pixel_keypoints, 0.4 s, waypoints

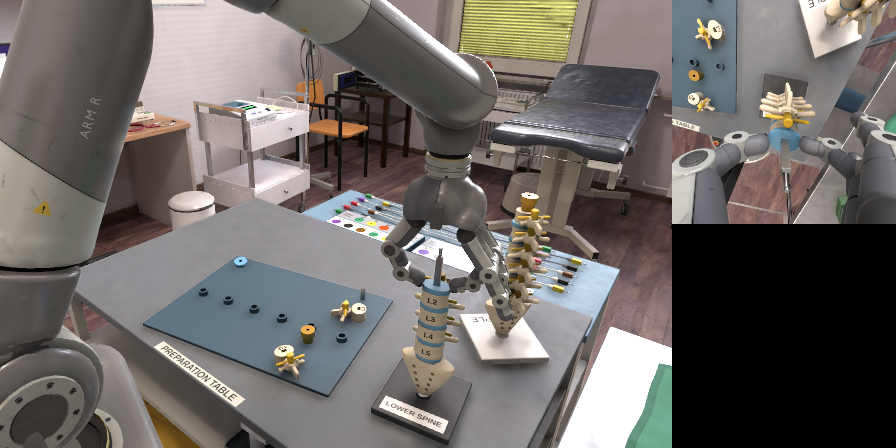R 151 92 715, 1 91 42, 93 14 -33, 35, tips 0 -30 159, 30 95 176, 0 29 161, -30 101 174. Base. Camera 1405, 1 -90 -43

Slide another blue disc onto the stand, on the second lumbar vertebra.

R605481501544574527658606473t500441518i500527483m500562518r500523483 B500500500
